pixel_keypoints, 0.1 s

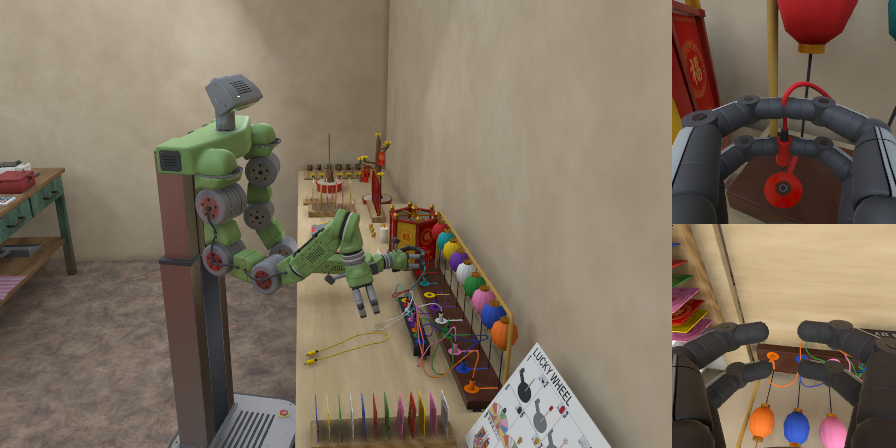R 91 242 1626, 26 94 20, -7 -19 98, 21, tips 18 -19 131, 18 18 130, -18 19 130, -18 -19 131. L 338 119 2329, 92 -14 37, 40 31 -86, 0, tips 19 5 128, 18 -4 129, -18 -10 128, -18 11 129. Base. Camera 1019, 0 -94 -34

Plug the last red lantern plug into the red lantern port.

R521571500533635503531629498t500499500i500500500m500500500r500500500 L559555501587549501584546501t500480483i500531471m500532473r500468473 B500500500
